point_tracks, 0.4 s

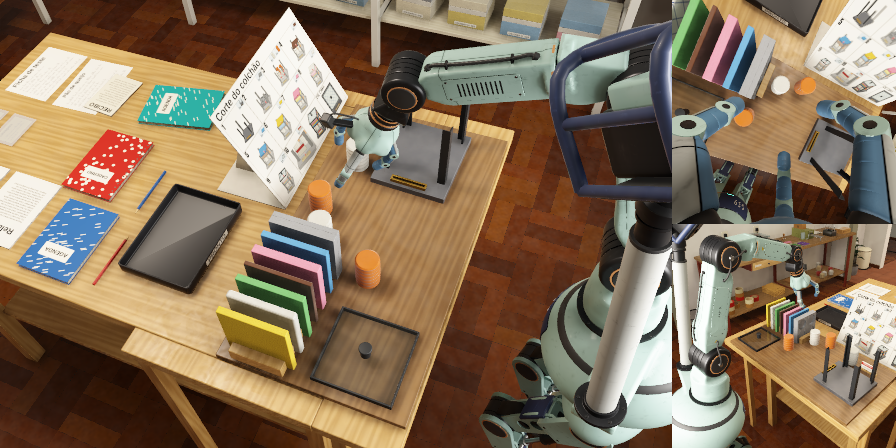R 33 -121 1251, -32 42 85, 44 -73 52, 88, tips 0 -58 147, 43 25 147, -43 25 147. Base. Camera 1257, -6 -59 -80
0: (375.6, 125.8, 1.149)
1: (340.0, 179.3, 1.223)
2: (364.1, 141.1, 1.280)
3: (0.000, -0.058, 0.147)
4: (0.043, 0.025, 0.147)
5: (-0.043, 0.025, 0.147)
base: (0.000, 0.000, 0.000)

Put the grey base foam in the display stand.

0: (318.1, 142.2, 1.180)
1: (306.4, 198.1, 1.256)
2: (323.9, 168.9, 1.301)
3: (0.000, -0.043, 0.147)
4: (0.032, 0.018, 0.147)
5: (-0.032, 0.018, 0.147)
